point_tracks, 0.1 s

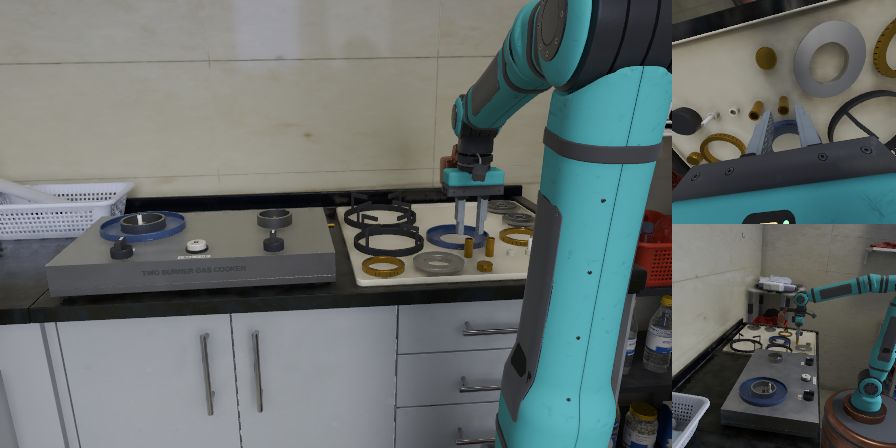R 272 8 1066, 1 95 30, -99 4 -9, 30. Camera 402, -2 -95 -30
0: (472.6, 168.9, 1.030)
1: (480.7, 226.4, 1.069)
2: (456.7, 227.5, 1.064)

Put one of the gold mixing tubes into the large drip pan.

0: (471.7, 180.3, 1.038)
1: (479.8, 237.0, 1.076)
2: (456.0, 238.1, 1.072)
